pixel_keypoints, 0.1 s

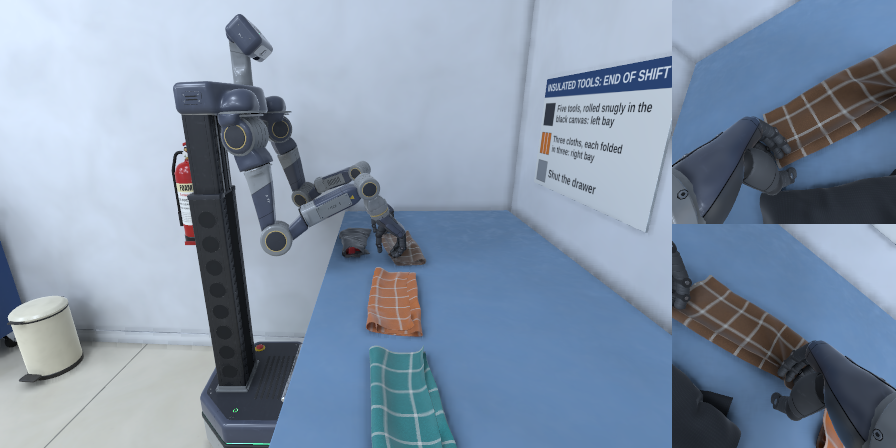R 164 84 1146, -18 89 43, 98 14 11, 26, tips 15 27 124, 21 68 125, 4 67 125, -12 67 121, -27 69 110. L 169 23 1356, -16 98 13, -98 -15 -11, 22, tips 15 -29 124, 21 -65 125, 4 -65 125, -12 -66 122, -28 -68 109. Base. Camera 1282, -4 -95 -30

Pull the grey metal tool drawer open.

R557488500540535500557539500t500500500i500500500m500500500r500499500l500500500 L548461500539506501547509500t500499500i500500500m500501500r500500500l500500500 B500500500
